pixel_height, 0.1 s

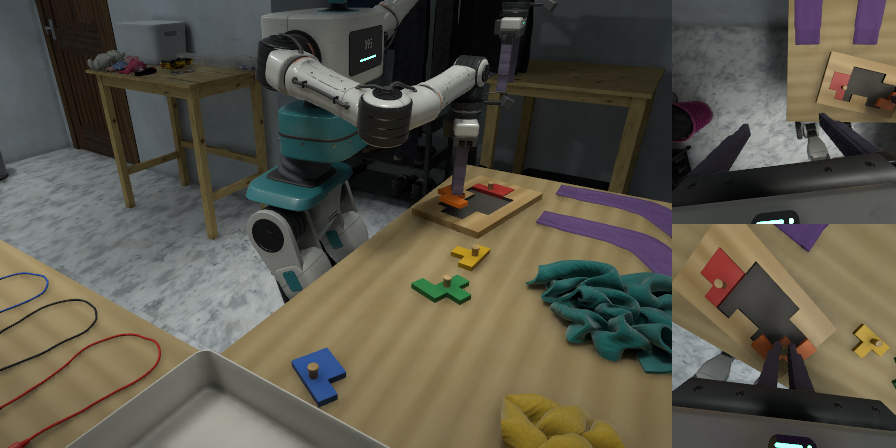R 274 432 1039, -1 100 0, -16 0 -99, 14. L 459 257 1359, 0 100 0, -43 0 -90, 128. Base. Camera 504, -1 45 89, 100 1 0

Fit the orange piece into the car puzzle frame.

R457189062500491499486 L504081248500500500500 B500500500
